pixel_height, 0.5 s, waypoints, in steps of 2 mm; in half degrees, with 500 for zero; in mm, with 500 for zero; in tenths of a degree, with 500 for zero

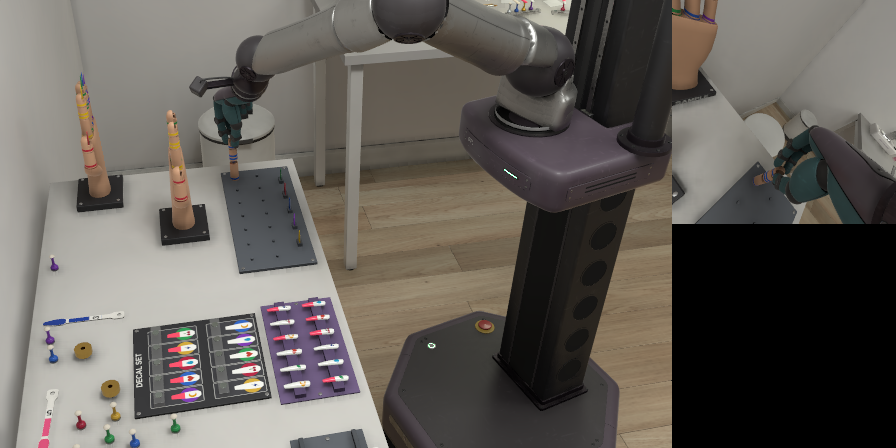R -190 773 1351, 2 100 1, -50 0 86, 6, tips 15 35 124, 24 57 126, 5 56 126, -10 43 55, -22 42 51. Base. Camera 1629, 1 58 81, 100 -1 0

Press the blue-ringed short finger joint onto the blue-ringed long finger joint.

R231143423507500501494t503524490i497488495m500489494r500499500l500500500
